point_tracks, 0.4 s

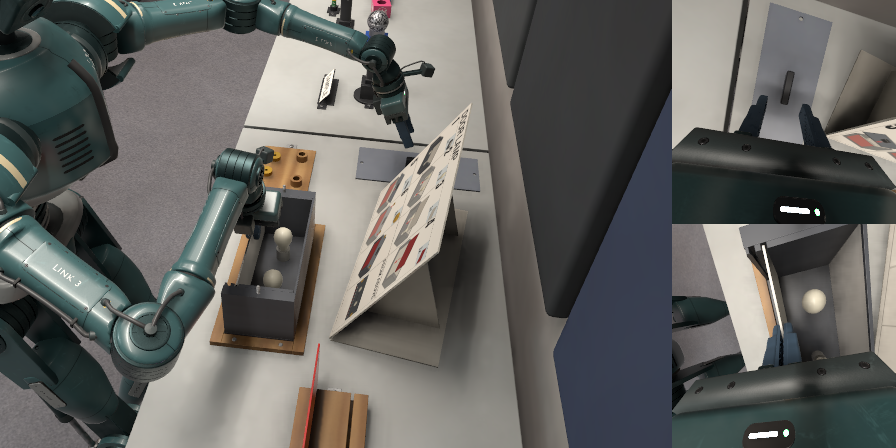R -150 14 1195, -1 46 89, 99 11 -4, 2. L 161 -198 1471, 36 71 60, -10 67 -74, 45. Base. Camera 927, 5 -74 -67
0: (244.7, 198.1, 1.088)
1: (245.9, 230.0, 1.195)
2: (258.1, 231.3, 1.194)
10: (390.5, 89.1, 1.399)
11: (407.0, 142.7, 1.447)
12: (407.5, 126.0, 1.495)
base: (0.000, 0.000, 0.000)

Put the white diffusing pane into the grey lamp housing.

0: (244.8, 198.2, 1.088)
1: (242.3, 229.2, 1.196)
2: (262.0, 231.4, 1.195)
10: (390.6, 89.0, 1.399)
11: (407.0, 142.6, 1.446)
12: (407.5, 125.9, 1.495)
